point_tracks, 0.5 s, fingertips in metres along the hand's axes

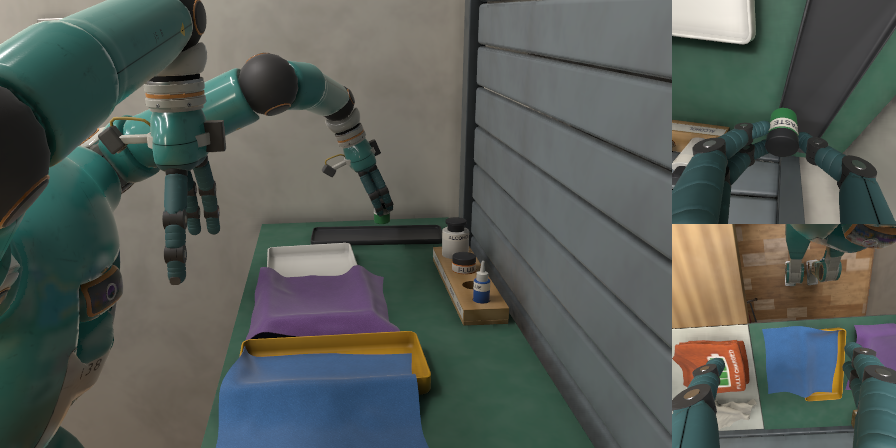R -158 21 705, 3 95 31, -1 -31 95, 126, tips 0 -75 146, 12 74 147, -12 74 147. L 96 -43 1364, 41 85 34, -15 -30 94, 25, tips 0 21 145, 12 -22 147, -12 -20 146. Base. Camera 477, -3 -95 -31
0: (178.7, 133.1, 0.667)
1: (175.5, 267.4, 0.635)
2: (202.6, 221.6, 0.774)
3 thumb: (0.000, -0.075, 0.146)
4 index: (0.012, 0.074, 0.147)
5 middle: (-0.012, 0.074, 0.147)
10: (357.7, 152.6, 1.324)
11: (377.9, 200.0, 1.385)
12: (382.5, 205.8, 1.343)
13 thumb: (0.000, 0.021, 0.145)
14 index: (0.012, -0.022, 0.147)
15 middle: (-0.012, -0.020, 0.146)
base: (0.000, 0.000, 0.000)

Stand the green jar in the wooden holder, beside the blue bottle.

0: (179.0, 133.7, 0.667)
1: (175.7, 268.1, 0.635)
2: (202.8, 222.2, 0.774)
10: (384.0, 151.8, 1.237)
11: (408.3, 205.5, 1.278)
12: (407.2, 209.9, 1.250)
13 thumb: (0.000, 0.008, 0.140)
14 index: (0.012, -0.010, 0.143)
15 middle: (-0.012, -0.010, 0.143)
